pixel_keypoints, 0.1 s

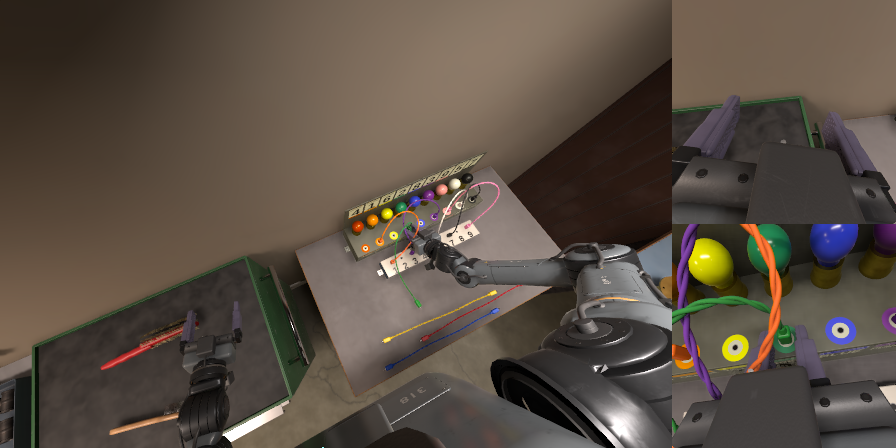R 296 25 949, -32 -44 84, 91 -39 15, 26. L -304 223 599, -27 -66 70, 96 -14 25, 94. Base. Head -25 68. Camera 988, 0 -37 -93

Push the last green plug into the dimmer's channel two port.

R593532493569513495579506495 L374707500 B500500500 E501500
